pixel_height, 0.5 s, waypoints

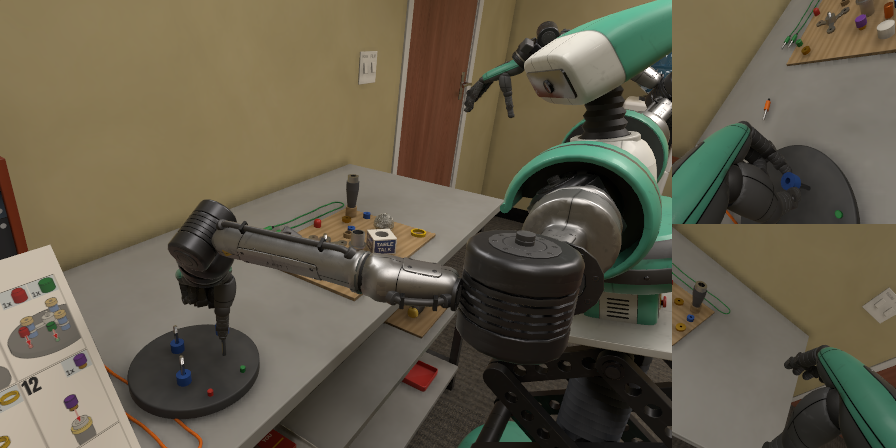R 422 195 1252, 0 100 0, -82 0 58, 96, tips 15 -12 123, 21 106 124, 4 106 125, -13 107 122, -28 104 102. L -153 418 568, 1 100 0, 29 -1 -96, 7, tips 16 -30 124, 16 -59 126, 6 -45 63, -10 -43 56, -22 -41 51. Base. Camera 496, 2 40 92, 100 -4 0

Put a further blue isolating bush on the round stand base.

L221329064500500500493t503488497i501512496r500500500l501501501 B500500500
